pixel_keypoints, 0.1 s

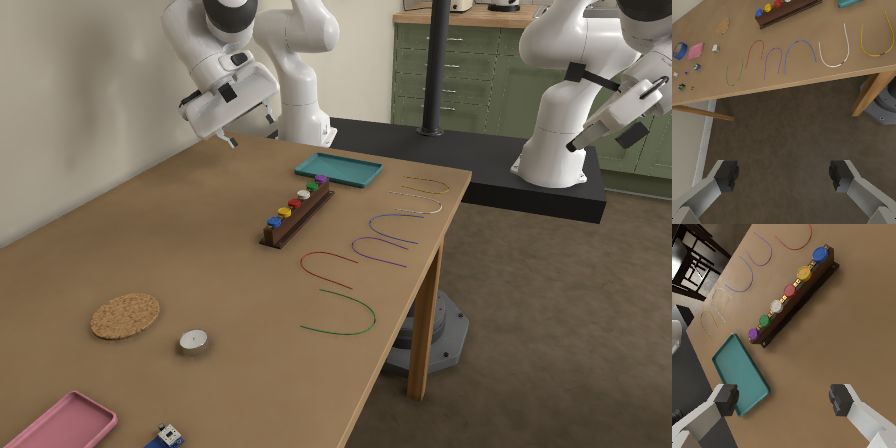R -179 -199 964, 55 83 11, -83 56 -5, 80. L 394 -131 745, -71 62 34, 36 -11 93, 80. Camera 1292, -2 -85 -53

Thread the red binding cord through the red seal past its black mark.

R380283508 L798302500730387475732380526
